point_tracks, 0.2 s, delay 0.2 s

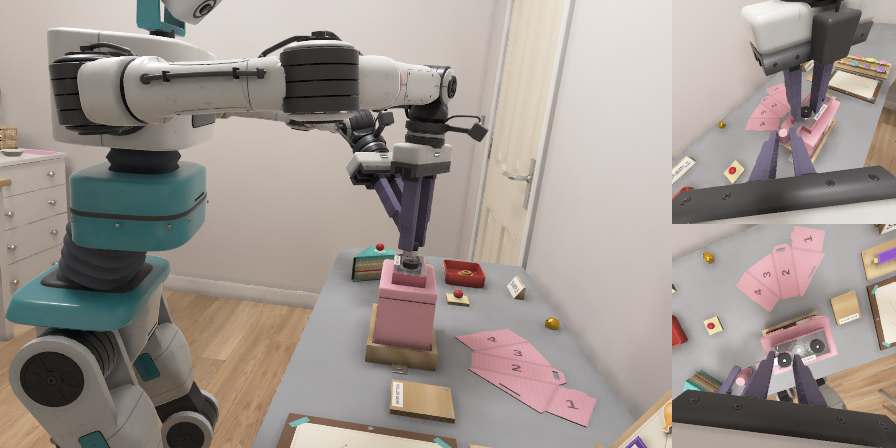R 131 29 854, -9 97 24, -59 15 -80, 33. L 140 7 925, 37 83 -43, -82 7 -57, 20. Base. Camera 396, 8 -97 -24
0: (420.1, 170.8, 0.825)
1: (418.2, 237.5, 0.875)
2: (403.8, 242.8, 0.833)
10: (383.5, 176.0, 0.976)
11: (402.1, 227.5, 0.914)
12: (417.8, 225.9, 0.937)
base: (0.000, 0.000, 0.000)

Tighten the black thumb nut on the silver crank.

0: (419.7, 170.6, 0.825)
1: (405.5, 235.8, 0.879)
2: (417.1, 244.6, 0.829)
10: (383.6, 176.0, 0.976)
11: (406.2, 227.1, 0.920)
12: (414.0, 226.3, 0.931)
